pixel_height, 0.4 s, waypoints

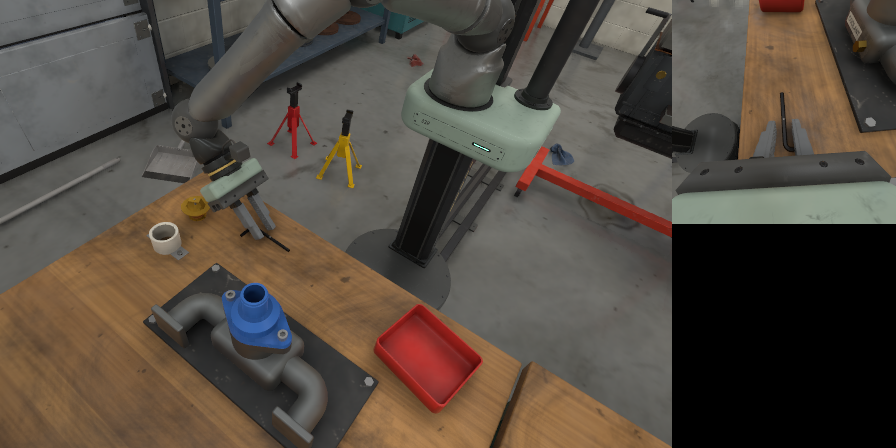R -77 567 507, 55 72 -41, -60 0 -80, 22. Base. Camera 583, 8 73 68, 99 -11 0

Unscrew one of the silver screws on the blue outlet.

R256218044503500503493 B500500500
